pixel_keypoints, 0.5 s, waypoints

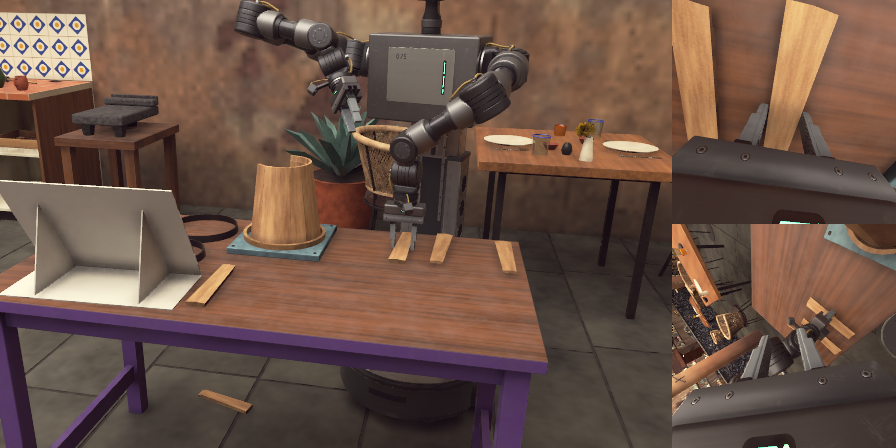R 50 -275 1705, 27 89 -38, -30 45 84, 36. L 189 58 1762, -2 95 32, -97 -10 23, 45. Base. Camera 1380, 2 -95 -33

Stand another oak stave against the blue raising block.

R505296500 L568461497557519496575523498 B500500500
